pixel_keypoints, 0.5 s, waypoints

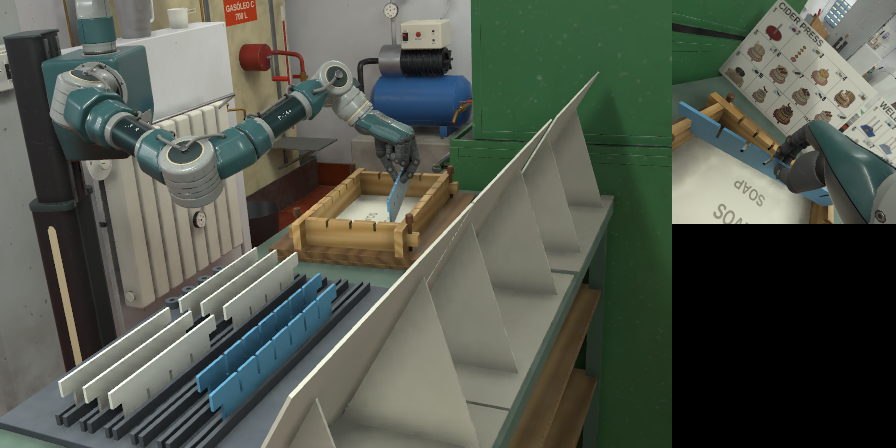R 125 -95 1532, 17 93 33, 96 -8 -28, 0, tips 15 39 124, 24 53 126, 6 53 125, -10 43 56, -22 42 51. Base. Camera 551, -7 -94 -34

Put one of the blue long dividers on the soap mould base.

R555348504557439505570437502t501513495i498494498m500495498r500500500l500500500 B500500500
